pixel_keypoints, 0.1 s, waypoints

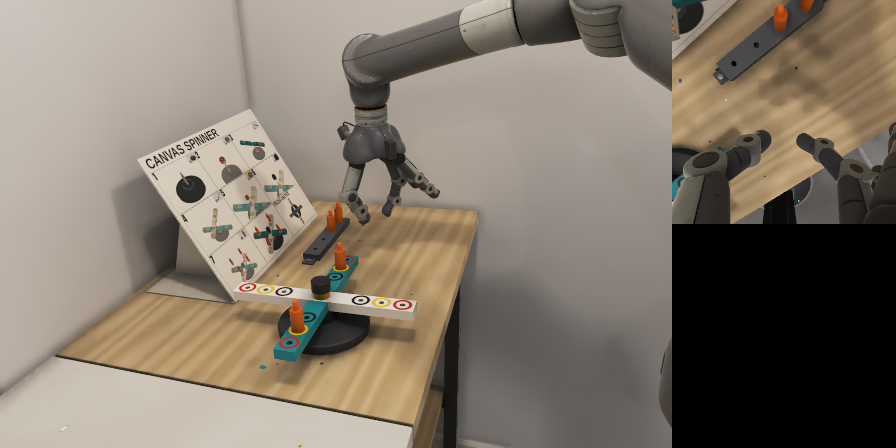R 78 -29 1085, 8 89 44, 85 -29 45, 32, tips 0 -29 176, 30 125 157, 0 26 178, -30 122 159. Base. Camera 508, -6 -92 -39

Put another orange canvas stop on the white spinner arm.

R536397512531488510550478506t500500500i500499501m500500500r500504497 B500500499
